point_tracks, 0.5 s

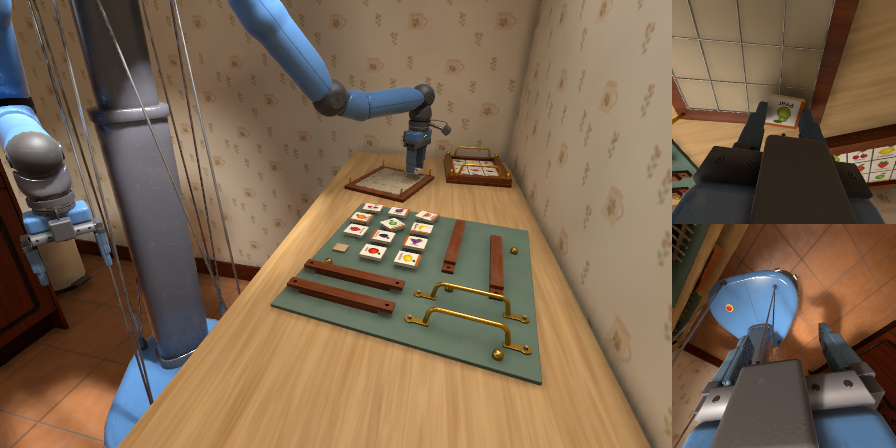R -502 84 719, 0 90 44, -77 28 -57, 94. L 263 -190 1240, -1 90 44, 65 -33 69, 47. Base. Camera 1233, 0 -90 -44
0: (54.8, 209.7, 0.665)
1: (108.4, 256.6, 0.751)
2: (39.2, 276.9, 0.686)
10: (417.7, 129.7, 1.187)
11: (418.8, 163.8, 1.263)
12: (408.7, 168.3, 1.216)
base: (0.000, 0.000, 0.000)

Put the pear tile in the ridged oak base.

0: (54.6, 209.8, 0.665)
1: (108.2, 256.7, 0.751)
2: (39.0, 277.0, 0.686)
10: (419.3, 131.7, 1.203)
11: (419.2, 165.1, 1.280)
12: (411.5, 169.9, 1.232)
